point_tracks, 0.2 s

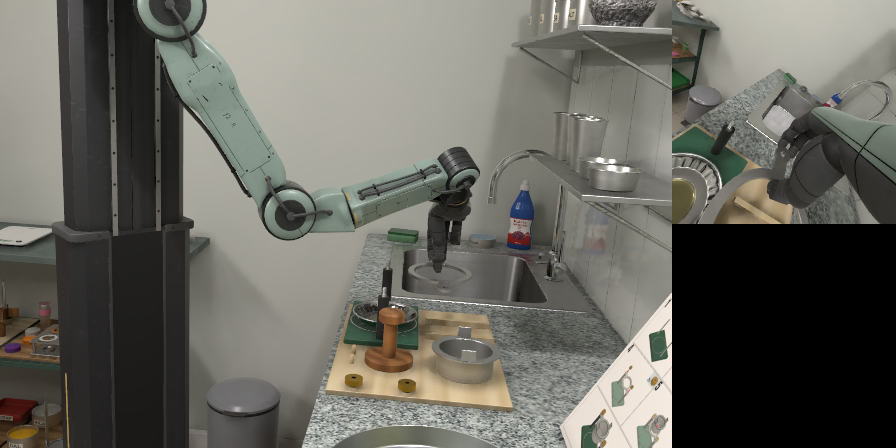R 224 78 1563, -3 96 29, 12 -28 95, 50, tips 19 24 148, 31 96 150, 8 90 150, -14 51 67. Base. Camera 1466, 5 -97 -22
0: (440.4, 205.7, 1.528)
1: (436.9, 263.5, 1.530)
2: (436.2, 253.0, 1.596)
3: (0.019, 0.024, 0.148)
4: (0.031, 0.096, 0.150)
5: (0.008, 0.090, 0.150)
6: (-0.014, 0.051, 0.067)
base: (0.000, 0.000, 0.000)

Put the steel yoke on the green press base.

0: (422.2, 198.8, 1.533)
1: (417.9, 255.2, 1.540)
2: (418.1, 247.6, 1.593)
3: (0.021, 0.051, 0.142)
4: (0.030, 0.083, 0.149)
5: (0.008, 0.076, 0.146)
